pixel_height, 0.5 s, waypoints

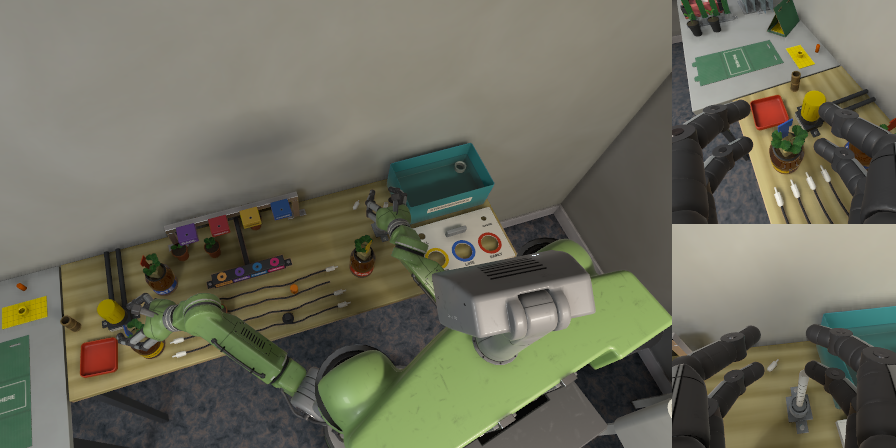R 156 1197 727, -19 44 88, 98 1 20, 38, tips 18 -27 147, 18 27 147, -18 27 147, -18 -27 147. L -473 1163 342, -82 57 9, 11 0 99, 57, tips 18 37 147, 18 -37 147, -18 -37 147, -18 37 147. Base. Camera 1446, 2 88 47, 100 -2 0

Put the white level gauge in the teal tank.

R380196250500500500499t500500500i500500500m500500500r500499500 L131323282500500499499t500500500i500500500m500501500r500499500 B496475500
